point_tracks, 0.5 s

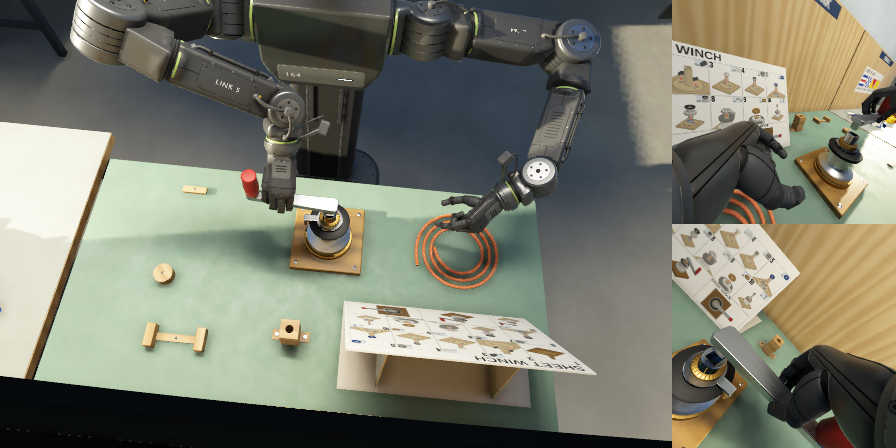R -100 -51 933, -9 40 91, -2 91 -41, 19, tips 13 23 104, 17 56 105, 4 55 106, -10 53 103, -23 50 92. L 230 -23 975, -80 -3 60, 34 -85 40, 25, tips 13 -13 105, 13 -65 106, 6 -37 62, -8 -34 55, -18 -33 50. Camera 1819, 4 -41 -91
0: (285.8, 167.9, 0.823)
1: (286.8, 189.5, 0.941)
2: (285.5, 206.6, 0.925)
3: (0.013, 0.023, 0.104)
4: (0.017, 0.056, 0.105)
5: (0.004, 0.055, 0.106)
6: (-0.010, 0.053, 0.103)
7: (-0.023, 0.050, 0.092)
10: (499.1, 213.6, 0.903)
11: (444.9, 203.7, 0.984)
12: (439.7, 221.4, 0.966)
13: (0.013, -0.013, 0.105)
14: (0.013, -0.065, 0.106)
15: (0.006, -0.037, 0.062)
16: (-0.008, -0.034, 0.055)
17: (-0.018, -0.033, 0.050)

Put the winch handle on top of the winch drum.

0: (286.5, 169.0, 0.828)
1: (287.2, 193.2, 0.943)
2: (286.4, 204.0, 0.933)
3: (0.013, 0.052, 0.092)
4: (0.017, 0.038, 0.099)
5: (0.004, 0.046, 0.102)
6: (-0.010, 0.048, 0.101)
7: (-0.023, 0.051, 0.092)
10: (498.8, 213.5, 0.902)
11: (444.7, 203.6, 0.984)
12: (439.4, 221.4, 0.965)
14: (0.013, -0.066, 0.106)
15: (0.006, -0.037, 0.061)
16: (-0.008, -0.033, 0.055)
